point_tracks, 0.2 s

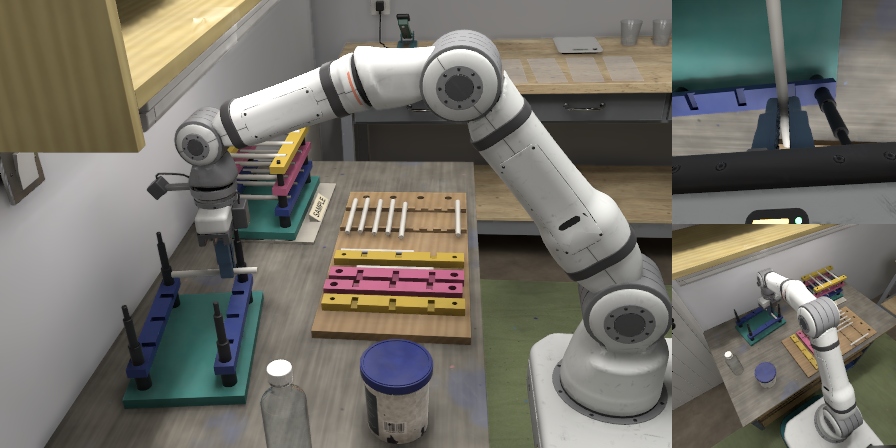R -173 69 1104, 7 87 49, 1 -49 87, 8. Base. Camera 706, -6 -87 -49
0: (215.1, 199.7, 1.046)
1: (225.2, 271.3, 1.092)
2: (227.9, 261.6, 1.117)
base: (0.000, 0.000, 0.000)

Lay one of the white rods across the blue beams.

0: (202.9, 209.8, 1.063)
1: (213.3, 278.5, 1.113)
2: (215.3, 271.7, 1.130)
